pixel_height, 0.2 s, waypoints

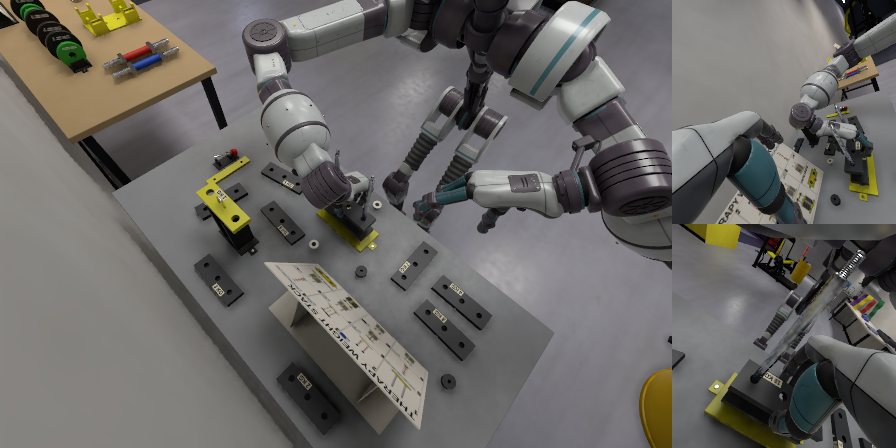R 65 765 505, 2 100 -1, 71 -1 71, 50, tips 21 21 153, 30 91 155, 6 92 155. L 242 496 305, -30 95 4, 95 30 -11, 119, tips 21 14 152, 30 -130 154, 6 -130 154. Base. Camera 881, 3 87 50, 100 -3 0

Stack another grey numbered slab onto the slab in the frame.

R348209090500500500485t503537490i500477494m500487496 L453216385 B500500500
